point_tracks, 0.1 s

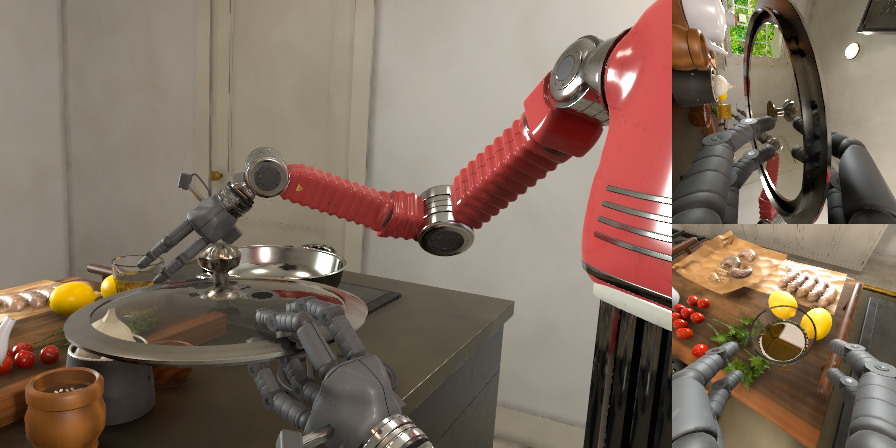R -294 65 1062, -76 64 13, 3 -16 99, 100, tips 18 -58 147, 18 58 147, -18 58 147, -18 -58 147. L -57 104 604, -63 -52 58, 31 -85 -43, 18, tips 18 17 146, 18 -18 146, -18 -17 146, -18 17 146. Camera 379, 4 -99 -17
0: (214.4, 215.7, 1.046)
1: (152.1, 269.2, 1.002)
2: (173.1, 253.3, 1.121)
3: (0.018, -0.058, 0.147)
4: (0.018, 0.058, 0.147)
5: (-0.018, 0.058, 0.147)
6: (-0.018, -0.058, 0.147)
10: (356.6, 415.0, 0.534)
11: (282.0, 313.9, 0.596)
12: (271.6, 344.5, 0.612)
13: (0.018, 0.017, 0.146)
14: (0.018, -0.018, 0.146)
15: (-0.018, -0.017, 0.146)
16: (-0.018, 0.017, 0.146)

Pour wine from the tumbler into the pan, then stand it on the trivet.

0: (203.5, 228.6, 1.049)
1: (140.9, 282.2, 1.006)
2: (162.9, 265.1, 1.124)
6: (-0.018, -0.056, 0.147)
10: (356.0, 414.6, 0.535)
11: (280.6, 317.7, 0.599)
12: (273.9, 336.1, 0.609)
13: (0.018, -0.007, 0.135)
14: (0.018, 0.017, 0.129)
15: (-0.018, 0.016, 0.129)
16: (-0.018, -0.017, 0.128)
